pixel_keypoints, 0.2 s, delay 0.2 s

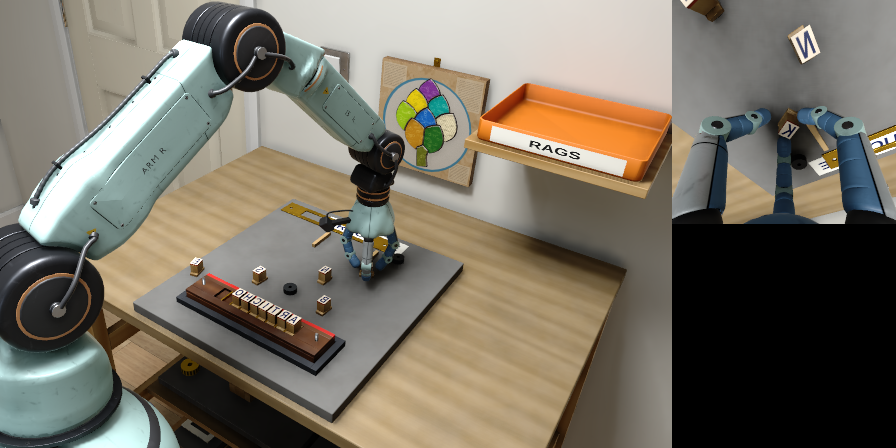R 61 82 1178, -3 85 53, 12 -52 84, 36, tips 0 -26 146, 23 13 147, -22 13 147. Base. Camera 739, 4 -85 -53

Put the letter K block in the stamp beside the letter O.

R534483501529573503531551498t500502500i498499499m502499499 B500500500
